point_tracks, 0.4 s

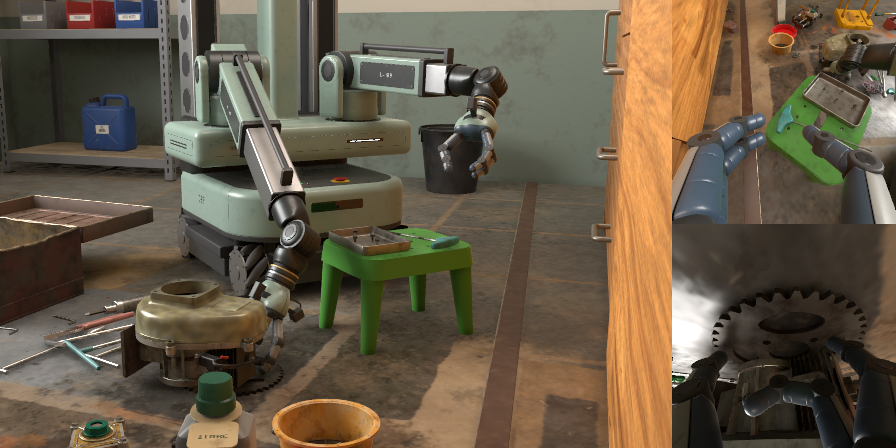R -172 244 1517, -42 88 -23, 65 12 -75, 71, tips 0 -72 145, 12 54 147, -12 -22 97. L 263 -117 1710, -33 80 -49, -89 -9 45, 40, tips 0 29 145, 12 -28 147, -12 -28 147. Camera 585, 0 -98 -21
0: (270.8, 296.8, 1.545)
1: (228.4, 349.3, 1.551)
2: (256.3, 361.1, 1.483)
3: (0.000, -0.072, 0.145)
4: (0.012, 0.054, 0.147)
5: (-0.012, -0.022, 0.097)
10: (475.7, 123.9, 1.770)
11: (447.6, 165.8, 1.724)
12: (475.2, 167.6, 1.697)
13: (0.000, 0.029, 0.145)
14: (0.012, -0.028, 0.147)
15: (-0.012, -0.028, 0.147)

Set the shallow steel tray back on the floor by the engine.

0: (280.3, 288.1, 1.553)
1: (241.7, 340.9, 1.568)
2: (267.5, 353.5, 1.504)
3: (0.000, -0.068, 0.146)
4: (0.012, 0.052, 0.147)
10: (475.6, 124.1, 1.770)
11: (447.6, 166.0, 1.724)
12: (475.2, 167.8, 1.697)
15: (-0.012, -0.028, 0.146)
